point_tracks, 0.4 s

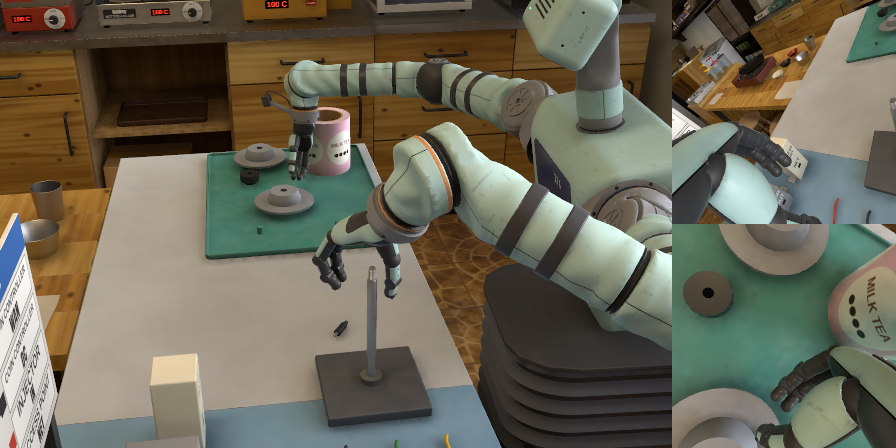R -93 -115 1779, -20 95 -25, 22 29 93, 22, tips 12 22 104, 18 56 106, 3 57 105. L 31 65 897, 10 80 59, 89 20 -42, 50, tips 13 -8 105, 18 -71 105, 4 -70 105. Base. Camera 776, -1 -89 -46
0: (304.1, 121.8, 1.809)
1: (290.4, 167.9, 1.759)
2: (295.5, 174.6, 1.798)
3: (0.012, 0.022, 0.104)
4: (0.018, 0.056, 0.106)
5: (0.003, 0.057, 0.105)
10: (353.9, 193.0, 0.826)
11: (391.4, 288.7, 0.882)
12: (335.2, 274.3, 0.911)
13: (0.013, -0.008, 0.105)
14: (0.018, -0.071, 0.105)
15: (0.004, -0.070, 0.105)
base: (0.000, 0.000, 0.000)

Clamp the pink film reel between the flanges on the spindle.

0: (302.8, 136.5, 1.815)
1: (289.3, 182.9, 1.764)
2: (294.4, 189.3, 1.804)
3: (0.012, 0.022, 0.105)
4: (0.018, 0.057, 0.106)
5: (0.004, 0.057, 0.105)
10: (353.8, 193.5, 0.826)
11: (391.5, 289.2, 0.882)
12: (334.9, 274.8, 0.911)
14: (0.018, -0.071, 0.106)
